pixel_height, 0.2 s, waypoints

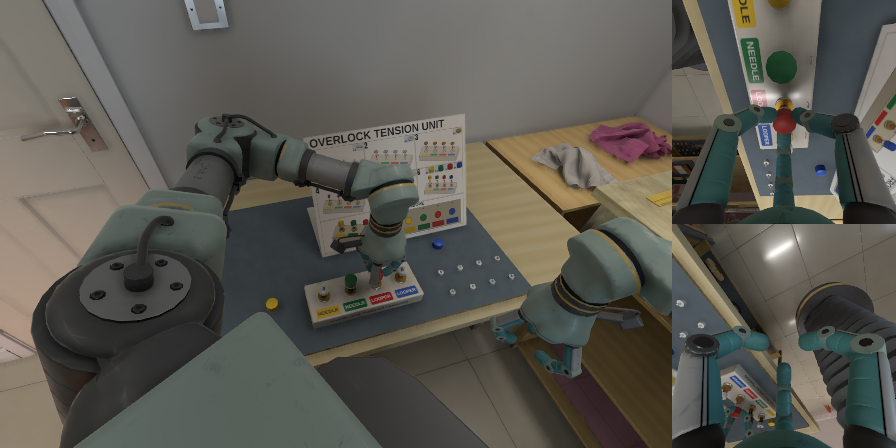R 321 526 218, 0 100 0, -64 0 -76, 36, tips 0 -26 132, 23 13 133, -23 13 133. L 89 573 393, 0 100 0, -68 0 73, 20, tips 0 18 145, 15 -8 145, -15 -9 146. Base. Head 47 46. Camera 663, 0 73 69, 100 0 0

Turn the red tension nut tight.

R525342137t500500500i500499500m500500500 L376272090500566500485t500478487i472515480m530517478 B500500500
